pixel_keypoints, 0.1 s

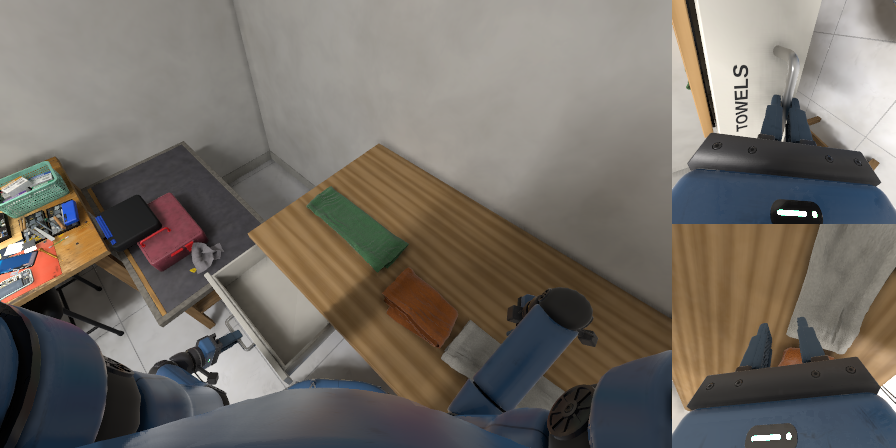R 460 260 698, 16 47 87, -33 85 -40, 38. L -332 377 906, 60 -15 79, -40 80 45, 12. Base. Head 3 54. Camera 1652, 0 -58 -81

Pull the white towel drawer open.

R699639498677633498676666499 L362699494397673492399667498 B500500500 E500500
